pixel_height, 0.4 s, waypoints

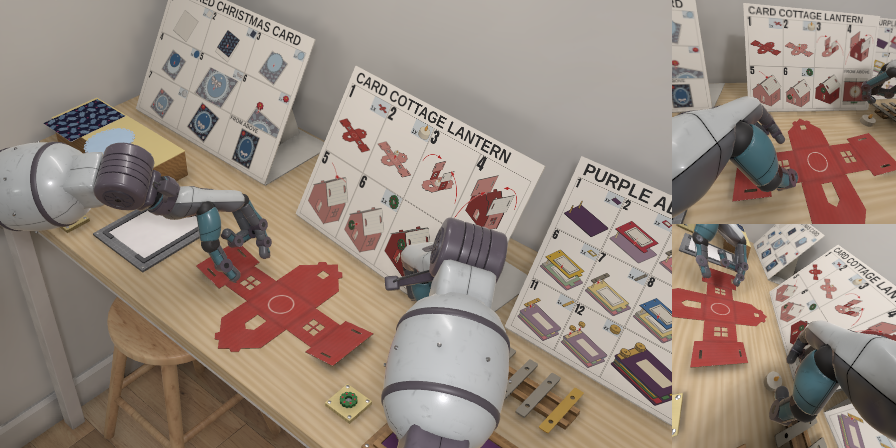R 131 940 939, 0 100 1, -16 -1 99, 28, tips 24 24 134, 24 92 135, 8 54 93. L -149 954 1082, 43 83 -36, -63 -1 -78, 34, tips 21 -20 153, 22 -93 155, 8 -54 92. Base. Camera 1006, 0 63 78, 100 0 0

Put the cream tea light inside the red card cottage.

R421321047499497500501t500500500i500500500m500500500 L248265037499500499502t500500500i500497500m500500502 B500500500
